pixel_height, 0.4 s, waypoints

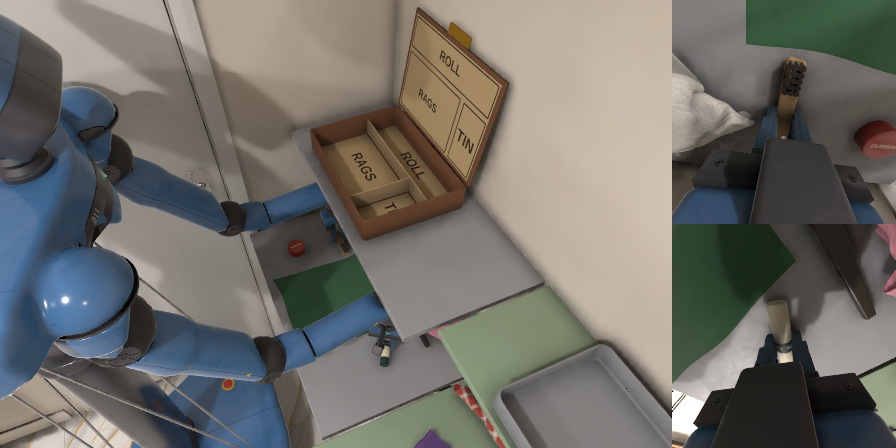R 75 1176 581, 0 100 0, 98 0 -18, 24. L -56 1182 972, 0 100 0, -93 0 -36, 21. Base. Camera 1196, -4 75 65, 100 5 0

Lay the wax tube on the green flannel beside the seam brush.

R383340038500492500497 L337235037500501501498 B500500500
